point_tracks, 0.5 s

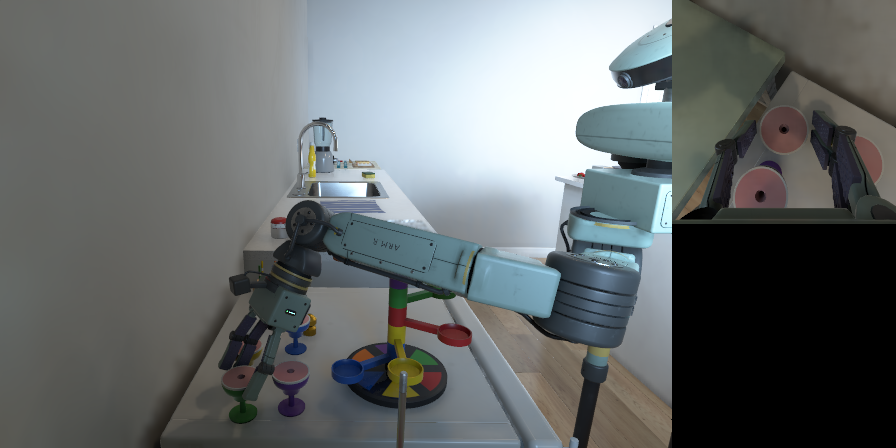R -138 226 624, -43 90 -4, -51 -21 83, 70. Base. Camera 1292, 0 -97 -25
0: (277.8, 300.8, 0.628)
1: (253.2, 389.8, 0.587)
2: (233.5, 359.0, 0.661)
base: (0.000, 0.000, 0.000)

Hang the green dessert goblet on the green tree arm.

0: (277.6, 302.0, 0.629)
1: (250.9, 387.5, 0.595)
2: (235.1, 362.9, 0.654)
